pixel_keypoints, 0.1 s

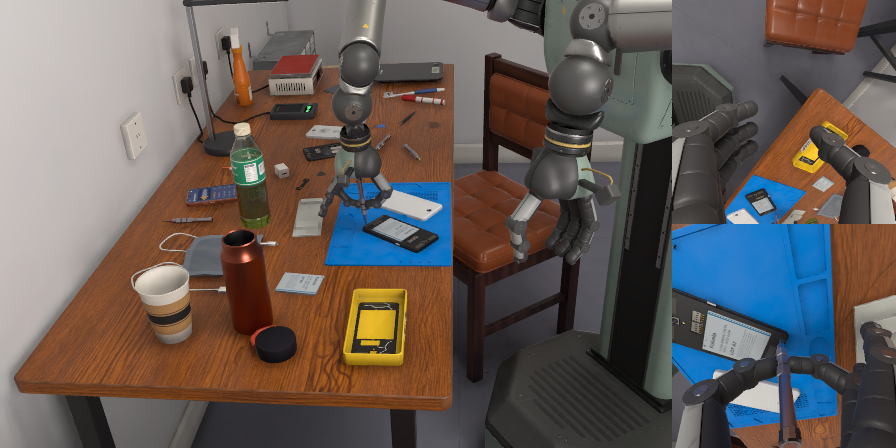R 55 -34 1486, 11 81 57, -96 -7 28, 5, tips 0 -13 129, 23 81 144, 0 10 131, -23 81 144. L 289 34 1012, -8 90 42, -91 10 -40, 52, tips 0 36 145, 23 -34 146, 0 -34 146, -23 -34 146. Base. Camera 770, -8 -87 -49

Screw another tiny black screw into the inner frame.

R520402501531476501522475500t500522483i500501500m500467468r500501500 L722416500684539501723530499t500500500i500500500m500500500r500500500 B500500500
